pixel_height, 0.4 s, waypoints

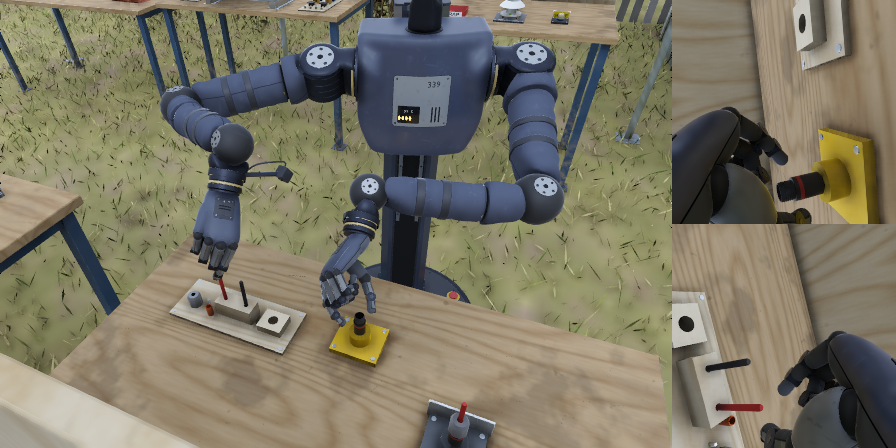R -241 572 587, -39 92 -8, 19 0 -98, 17, tips 15 25 124, 15 69 125, 6 44 74, -10 40 66, -21 39 59. L 8 634 520, 33 67 -66, 89 0 45, 28, tips 15 -17 125, 15 -76 125, 6 -43 74, -10 -40 66, -22 -39 59. Base. Camera 705, -3 64 77, 100 4 0

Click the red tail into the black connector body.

R216264133500500500501t500500500i500500500m500500500r500500500l500500500 L381283119507495514499t500501500i500500500m500499499r500500500l500500500 B500500500
